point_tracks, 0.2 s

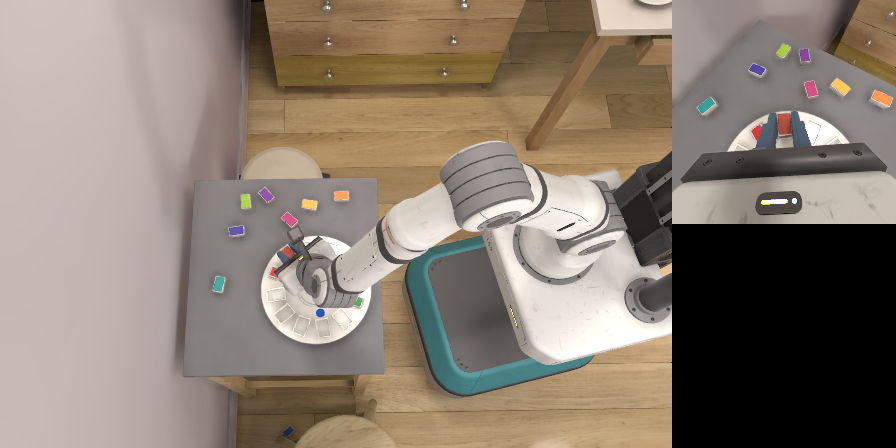R -96 57 1271, -42 -22 88, 76 -61 21, 19. Base. Camera 2072, 0 -33 -95
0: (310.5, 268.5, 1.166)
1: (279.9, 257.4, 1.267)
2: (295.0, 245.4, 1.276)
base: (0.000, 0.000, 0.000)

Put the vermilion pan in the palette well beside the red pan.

0: (311.0, 269.0, 1.169)
1: (281.5, 257.2, 1.271)
2: (294.6, 246.8, 1.278)
